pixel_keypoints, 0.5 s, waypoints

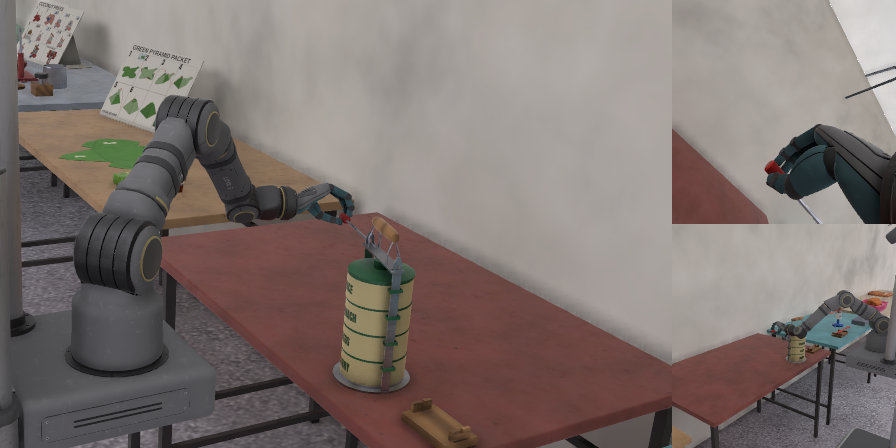R 12 -15 1932, 67 58 47, 65 -76 3, 10, tips 14 29 104, 17 52 105, 4 51 105. Base. Camera 1589, 8 -95 -31

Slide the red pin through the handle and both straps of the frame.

R478452456517515457524503457t501516494i500489496m500495498 B500500500
